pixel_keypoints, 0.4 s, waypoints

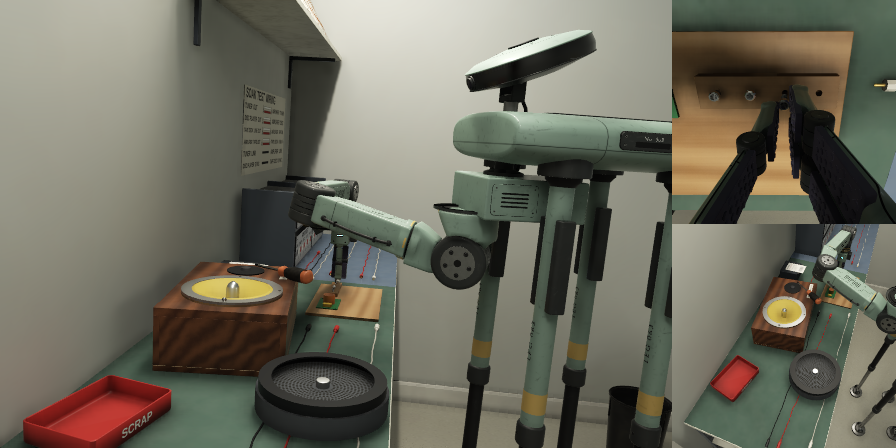R 8 146 1691, -7 99 15, 12 -14 98, 7. Base. Camera 462, 7 -99 -15

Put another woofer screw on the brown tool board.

R505518501501578504502576498 B500500500
